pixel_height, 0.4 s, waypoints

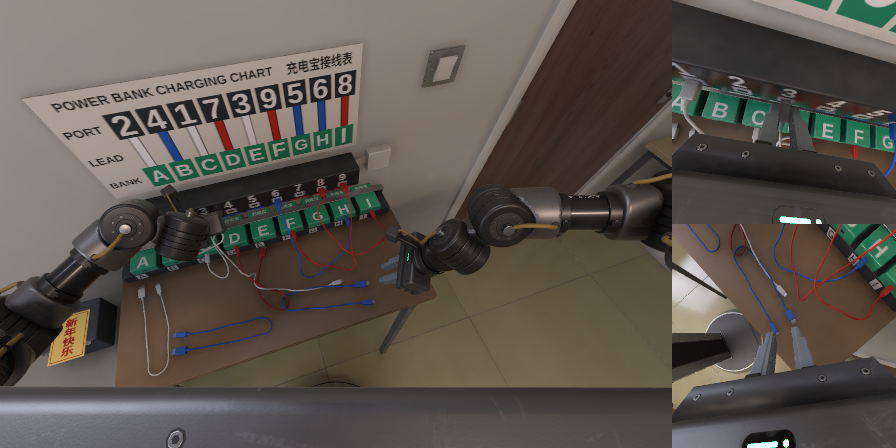R 113 623 287, -44 88 17, 21 -9 97, 22. L -318 611 417, -21 74 64, 95 0 31, 16. Base. Head 0 56. Camera 771, 0 83 56, 100 0 0

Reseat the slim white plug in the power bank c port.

R385272148500500500500 L205218160500500500484
